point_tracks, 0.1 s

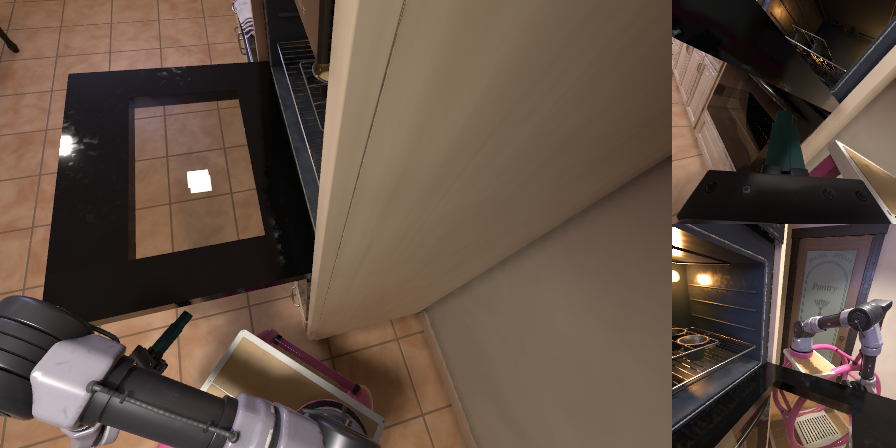R -350 217 747, 53 -74 42, 78 23 -59, 0. Camera 1792, 9 -45 -89
0: (144.2, 363.7, 0.697)
1: (182.3, 314.6, 0.753)
2: (186.6, 318.1, 0.741)

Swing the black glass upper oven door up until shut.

0: (147.1, 350.3, 0.725)
1: (178.7, 301.2, 0.769)
2: (183.1, 304.4, 0.758)
